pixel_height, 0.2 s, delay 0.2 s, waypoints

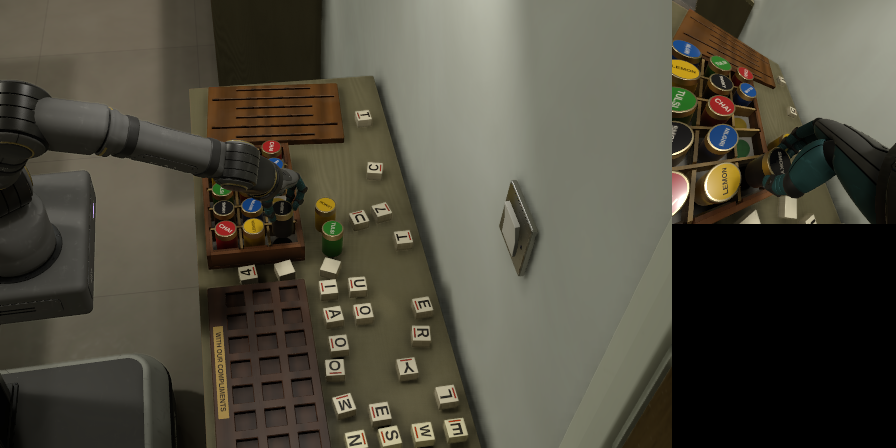R -65 1037 971, 0 100 0, 65 0 76, 32, tips 13 16 104, 18 61 105, 3 61 105. Base. Camera 1139, 2 74 67, 100 -3 0

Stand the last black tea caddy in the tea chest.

R282222067499499500486t500512498i500492498m500496499 B500499500
